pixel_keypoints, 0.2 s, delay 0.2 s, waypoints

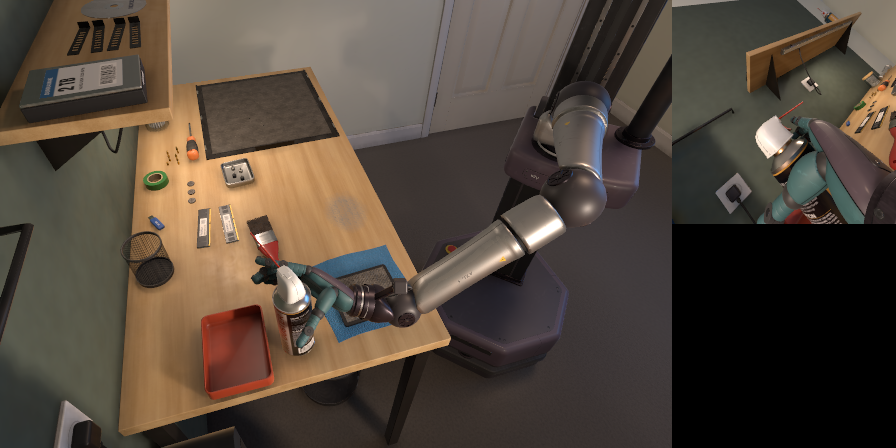R -97 139 698, -79 39 -47, -55 -80 26, 96, tips 14 -24 118, 24 131 110, 4 111 125, -13 111 120, -29 106 101. Camera 1520, 0 -68 -73

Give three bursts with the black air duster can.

R493576489455669489419582489t500500500i500502498m500499500r500500500l501499501
